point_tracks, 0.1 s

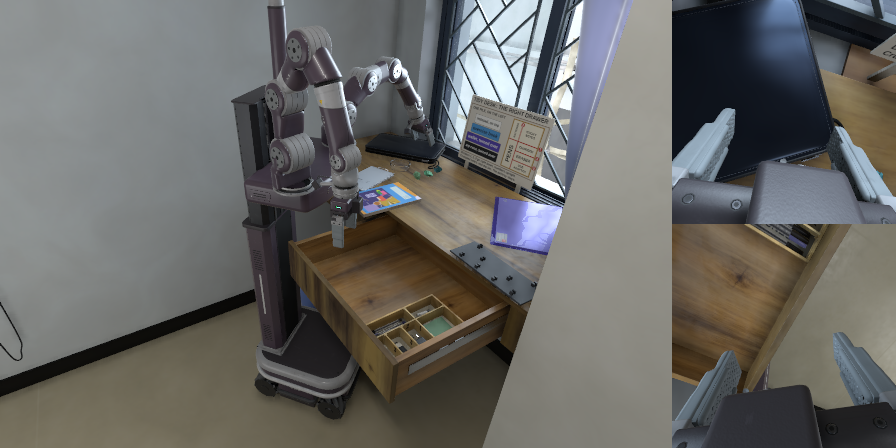R 25 25 1139, 1 85 53, -36 50 -79, 94. L 425 -409 1981, 37 60 71, 61 42 -67, 94. Base. Camera 1696, -1 -84 -54
0: (344.1, 193.8, 1.075)
1: (350.7, 221.9, 1.184)
2: (336.7, 242.8, 1.094)
10: (416.9, 119.6, 1.896)
11: (431.6, 142.2, 1.943)
12: (414.0, 135.6, 2.020)
base: (0.000, 0.000, 0.000)

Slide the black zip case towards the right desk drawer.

0: (343.6, 194.0, 1.075)
1: (350.4, 222.0, 1.183)
2: (336.3, 243.1, 1.093)
10: (416.8, 119.5, 1.895)
11: (431.5, 142.1, 1.942)
12: (413.9, 135.4, 2.018)
base: (0.001, 0.028, 0.099)
